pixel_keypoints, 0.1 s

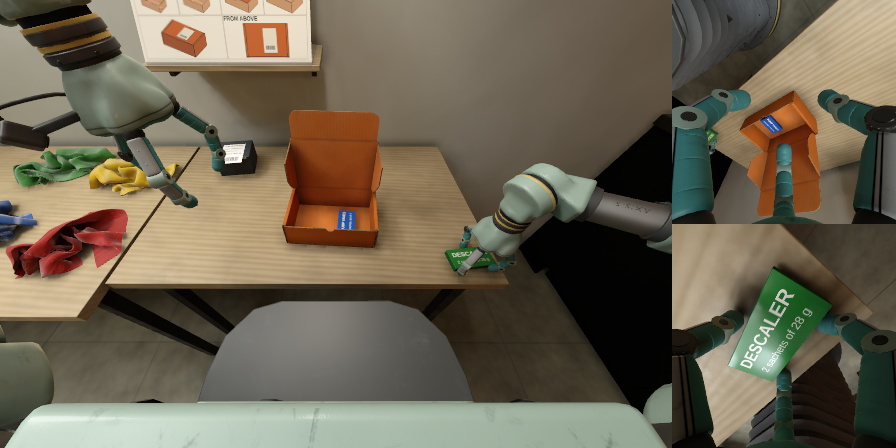R 352 95 574, 1 64 76, 11 76 -64, 79, tips 0 -51 147, 38 22 146, -40 23 146. L -217 -66 332, 14 63 76, -98 -4 22, 73, tips 0 45 147, 38 -23 147, -38 -22 147. Base. Head 0 50. Camera 519, 0 -64 -77

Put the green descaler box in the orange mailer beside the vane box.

R661511500627532495645577506t500506500i495498500m504497500 L283302500328432502382432499t500500500i500501500m500500500 B500500500
